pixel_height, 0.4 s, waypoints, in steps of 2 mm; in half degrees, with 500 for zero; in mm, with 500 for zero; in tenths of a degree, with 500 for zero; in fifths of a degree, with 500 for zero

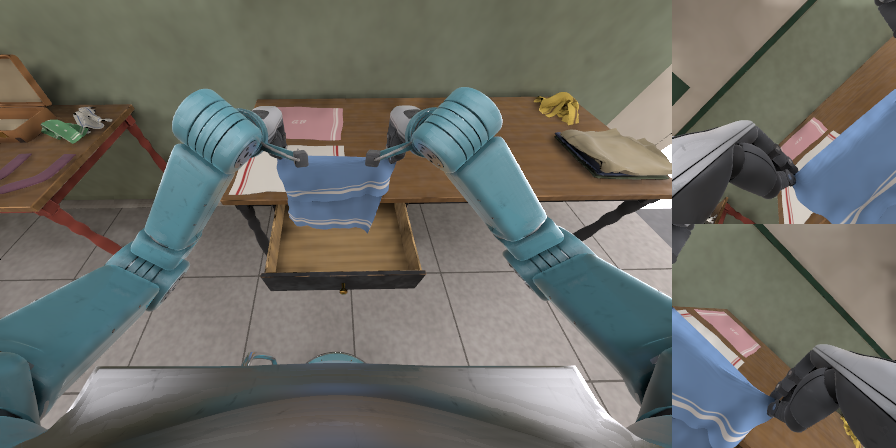R 118 298 394, 0 94 33, 0 -33 94, 0, tips 15 31 124, 21 45 124, 4 43 124. L -117 298 394, 0 94 34, 1 34 -94, 0, tips 13 -42 123, 22 -47 124, 5 -43 123. Base. Head 0 55. Camera 1400, 0 82 57, 100 0 0

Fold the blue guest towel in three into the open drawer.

R391151551500500500500t505535484i497478487m502491494 L279151551500500500500t506468482i495524486m500508495 B500500500
